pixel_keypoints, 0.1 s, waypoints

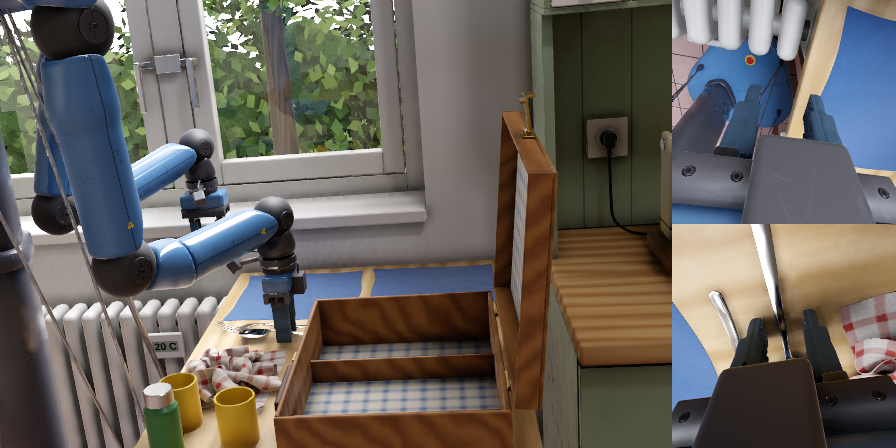R -93 201 1623, 9 95 28, -13 29 -95, 36. L -273 49 1888, 10 95 29, 99 -6 -13, 42. Base. Camera 659, -10 -95 -28

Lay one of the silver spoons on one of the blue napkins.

R443569500450655490449662511 L367454500 B500500500
